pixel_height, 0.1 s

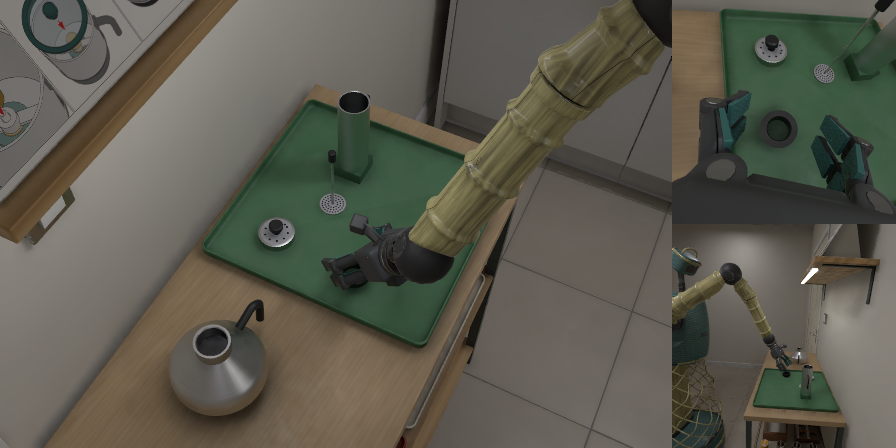R 27 1146 763, -40 77 50, 78 1 62, 88. Camera 1223, -1 81 59, 100 1 0

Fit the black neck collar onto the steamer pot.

R353256069
